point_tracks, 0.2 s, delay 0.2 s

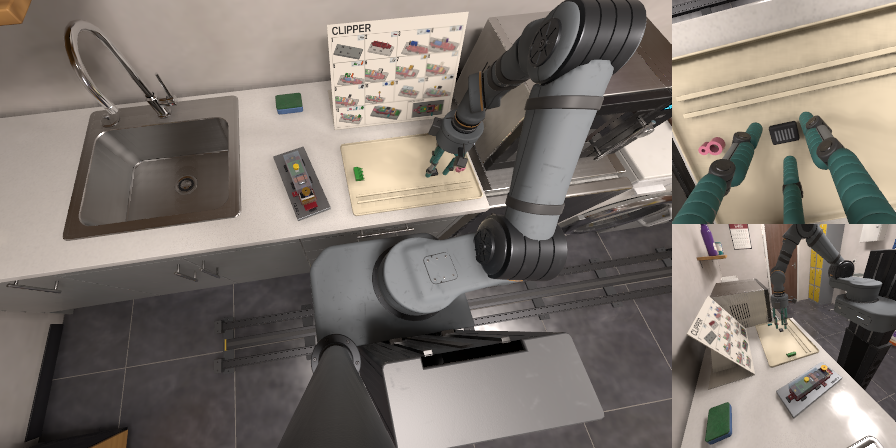R 318 -178 845, 0 36 93, -78 58 -23, 50. Base. Camera 767, 0 -36 -93
0: (450.3, 142.8, 0.734)
1: (442.6, 161.3, 0.853)
2: (427.4, 173.0, 0.838)
base: (0.000, 0.000, 0.000)

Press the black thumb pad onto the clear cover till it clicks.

0: (446.9, 148.1, 0.756)
1: (435.6, 168.7, 0.871)
2: (429.3, 173.6, 0.865)
